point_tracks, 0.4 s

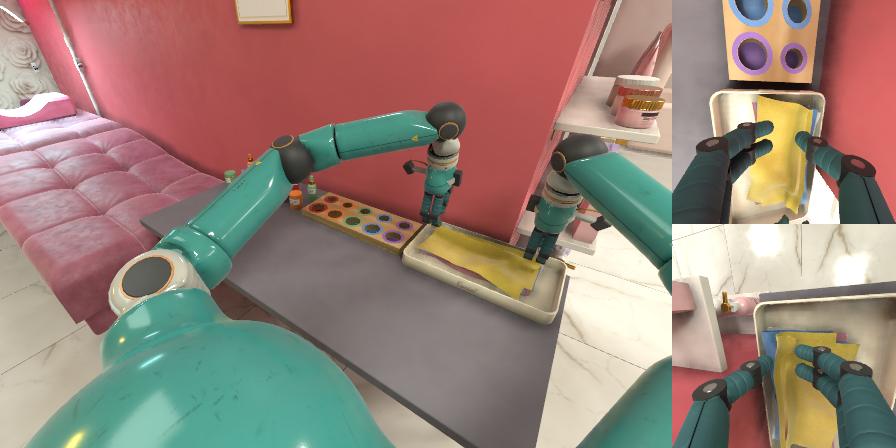R 433 51 663, 19 68 71, -58 66 -47, 23, tips 0 -21 146, 12 20 147, -12 20 146. L 240 -23 731, 17 70 70, 59 -64 49, 23, tips 0 21 146, 12 -19 147, -12 -20 147. Base. Camera 503, -2 -83 -55
0: (555.2, 207.0, 0.578)
1: (540.3, 240.1, 0.674)
2: (534.7, 254.3, 0.653)
3: (0.000, -0.021, 0.146)
4: (0.012, 0.020, 0.147)
5: (-0.012, 0.020, 0.146)
10: (440.2, 171.8, 0.647)
11: (440.7, 207.4, 0.742)
12: (432.8, 219.0, 0.720)
13: (0.000, 0.021, 0.146)
14: (0.012, -0.019, 0.147)
15: (-0.012, -0.020, 0.147)
base: (0.000, 0.000, 0.000)

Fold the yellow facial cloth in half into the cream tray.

0: (542.0, 206.7, 0.594)
1: (529.3, 239.0, 0.689)
2: (523.5, 252.9, 0.668)
3: (0.000, -0.021, 0.145)
4: (0.012, 0.020, 0.146)
5: (-0.012, 0.020, 0.147)
10: (440.1, 171.9, 0.647)
11: (440.7, 207.4, 0.742)
12: (432.8, 219.0, 0.720)
13: (0.000, 0.021, 0.145)
14: (0.012, -0.020, 0.146)
